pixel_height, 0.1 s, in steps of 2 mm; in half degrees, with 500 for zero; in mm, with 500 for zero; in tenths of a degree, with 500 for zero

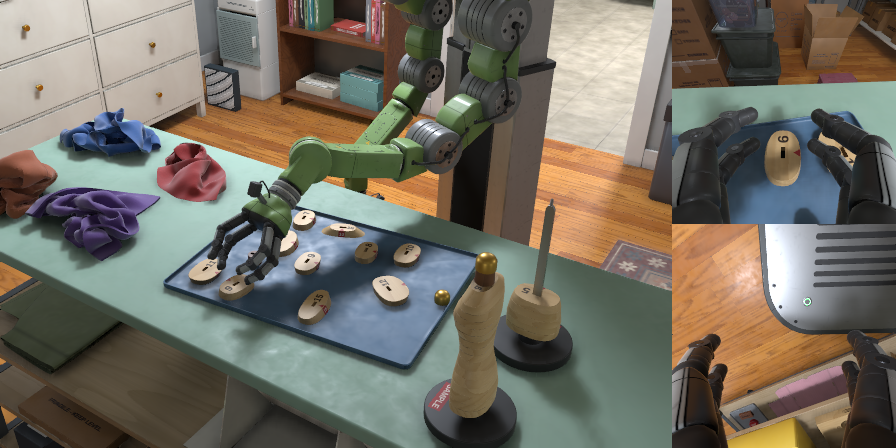R 43 1191 1833, 0 100 0, 50 0 -87, 126, tips 18 -74 147, 18 74 147, -18 74 147, -18 -74 147. L -195 787 1144, -55 50 -67, -77 0 64, 54, tips 18 35 147, 18 -35 147, -18 -35 147, -18 35 147. Base. Camera 1627, -1 52 85, 100 1 0

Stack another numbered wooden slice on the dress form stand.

R354243218500500500500t500500500r500500500 L232271413500501500499t500499500i500500501m500500500r500500500 B500500500
